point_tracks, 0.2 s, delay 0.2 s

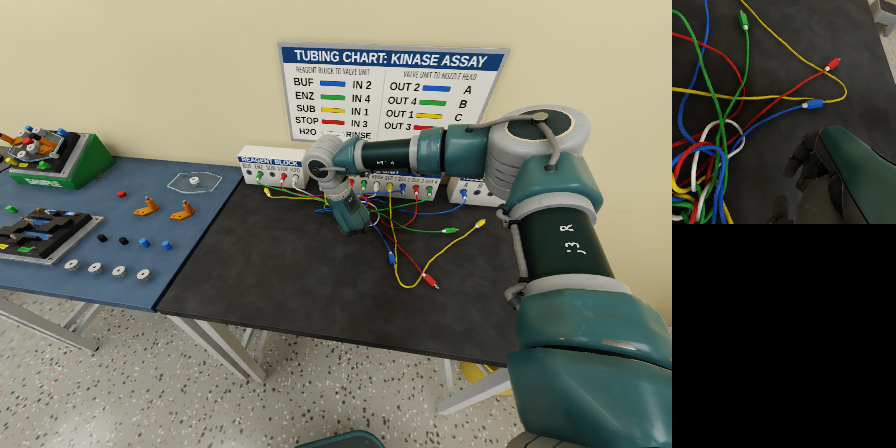R 31 -2 662, -18 35 92, 74 67 -10, 10, tips 18 29 106, 18 65 108, 6 44 74, -10 40 66, -21 39 59. Base. Head -12 46. Camera 524, 0 -69 -72
0: (358.8, 203.4, 0.551)
1: (342.4, 218.5, 0.663)
2: (350.7, 226.0, 0.660)
3: (0.018, 0.029, 0.106)
4: (0.018, 0.065, 0.108)
5: (0.006, 0.044, 0.074)
6: (-0.010, 0.040, 0.066)
7: (-0.021, 0.039, 0.059)
base: (0.000, 0.000, 0.000)
head: (-0.202, 0.804)

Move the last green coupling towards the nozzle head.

0: (365.8, 207.5, 0.552)
1: (350.0, 219.9, 0.666)
2: (358.5, 227.3, 0.663)
6: (-0.010, 0.041, 0.066)
7: (-0.022, 0.040, 0.059)
